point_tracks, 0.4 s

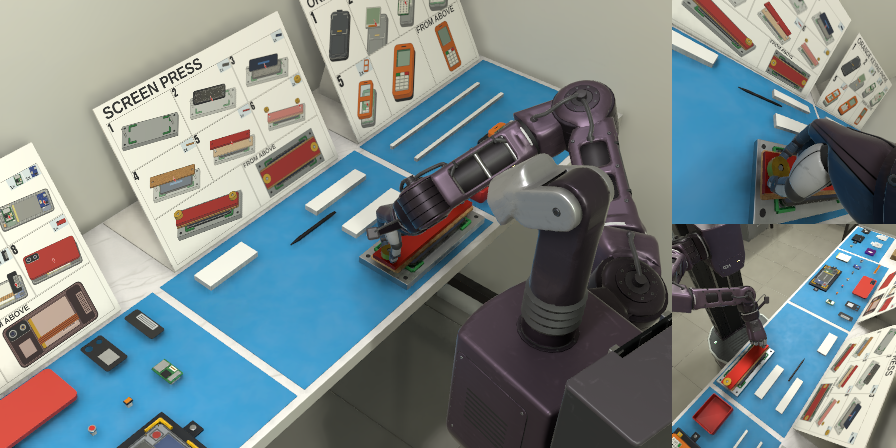R 87 43 1549, 0 75 66, -30 -63 71, 12, tips 12 22 104, 12 55 106, 6 38 52, -8 36 47, -18 35 43. Base. Camera 1105, 0 -75 -66
0: (391.1, 192.8, 1.470)
1: (391.3, 255.2, 1.538)
2: (384.6, 242.7, 1.561)
3: (0.012, 0.022, 0.104)
4: (0.012, 0.055, 0.106)
5: (0.006, 0.038, 0.052)
6: (-0.008, 0.036, 0.047)
7: (-0.018, 0.035, 0.043)
base: (0.000, 0.000, 0.000)

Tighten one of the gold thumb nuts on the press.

0: (391.1, 192.7, 1.470)
1: (391.7, 256.0, 1.536)
2: (384.5, 242.0, 1.561)
3: (0.011, 0.019, 0.104)
4: (0.012, 0.059, 0.106)
6: (-0.009, 0.035, 0.047)
7: (-0.018, 0.036, 0.043)
